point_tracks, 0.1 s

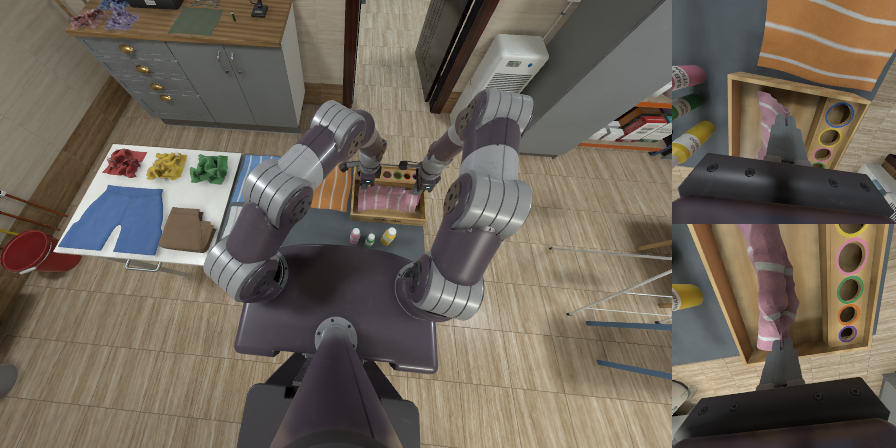R 311 -128 869, 0 37 93, 8 -93 37, 3. L 111 -151 876, 0 36 93, 9 -93 36, 2. Base. Camera 1710, 0 -36 -93
0: (427.0, 172.0, 0.758)
1: (415.3, 192.5, 0.865)
2: (415.0, 187.4, 0.874)
10: (367.5, 166.2, 0.764)
11: (363.4, 182.0, 0.880)
12: (363.1, 186.9, 0.872)
base: (0.000, 0.000, 0.000)

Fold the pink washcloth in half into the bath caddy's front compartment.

0: (428.3, 170.7, 0.747)
1: (416.3, 191.4, 0.855)
2: (416.1, 186.5, 0.863)
10: (367.7, 164.9, 0.754)
11: (363.5, 181.2, 0.870)
12: (363.2, 185.9, 0.863)
